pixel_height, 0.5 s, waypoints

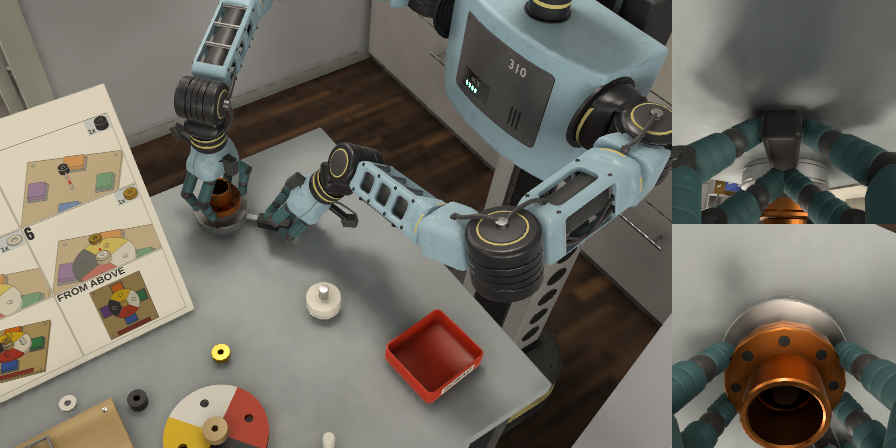R -192 894 803, 0 100 0, 61 0 79, 59, tips 19 -37 130, 19 38 131, -19 39 131, -19 -37 131. L -86 920 775, -59 79 17, -28 0 -96, 16, tips 19 15 130, 19 -18 131, -19 -5 130, -19 5 130. Camera 945, 1 77 64, 100 -2 0

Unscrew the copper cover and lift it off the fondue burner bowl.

R218196051499363501485t499530492i500454483m500453483r500546483 L277218026500500500485t500480491i501536478m500530478r500470478
